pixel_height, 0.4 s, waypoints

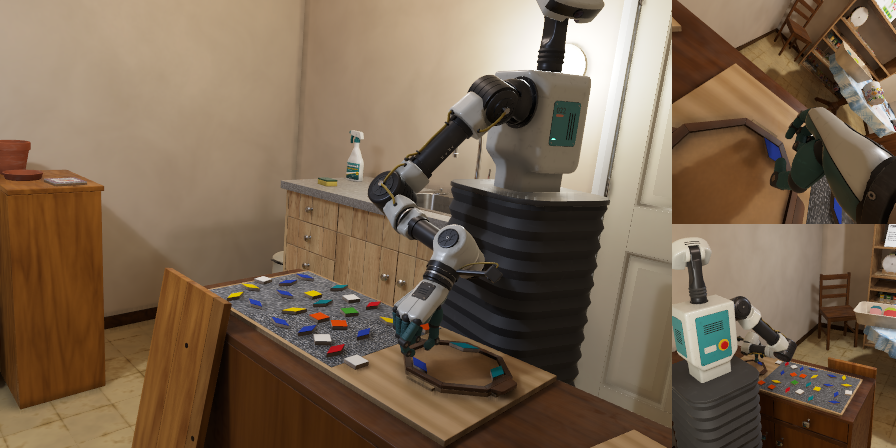R 188 448 947, 0 100 0, -73 0 -68, 20, tips 17 23 106, 17 71 108, 6 44 72, -10 41 62, -22 40 56. Base. Camera 496, 1 21 98, 100 -7 0

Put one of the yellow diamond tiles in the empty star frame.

R418351054500500500499t500500500i500500499m500500502r500500503l501500503 B500500500
